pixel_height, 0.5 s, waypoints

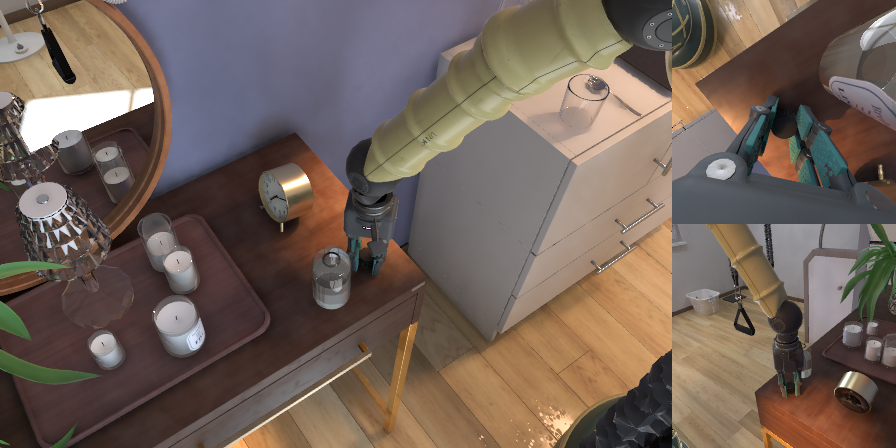R 60 920 628, -1 100 0, -98 -1 20, 26. Camera 939, 0 80 60, 100 -1 0

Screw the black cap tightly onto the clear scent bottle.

R362220138501480501474
